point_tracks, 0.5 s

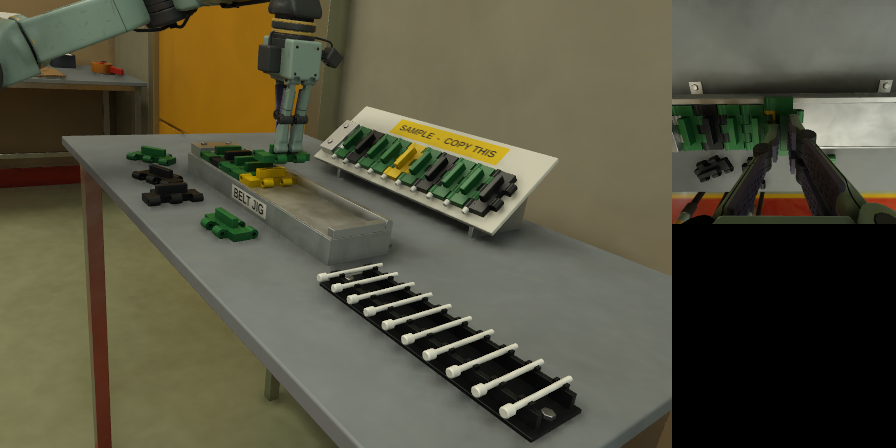R -78 -130 818, -11 93 34, 57 34 -75, 9. Base. Camera 269, 11 -94 -34
0: (290.3, 57.5, 0.777)
1: (279.3, 136.5, 0.829)
2: (288.9, 140.7, 0.807)
base: (0.000, 0.000, 0.000)

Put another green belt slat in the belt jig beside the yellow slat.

0: (290.6, 73.5, 0.752)
1: (279.4, 154.4, 0.802)
2: (288.6, 158.7, 0.782)
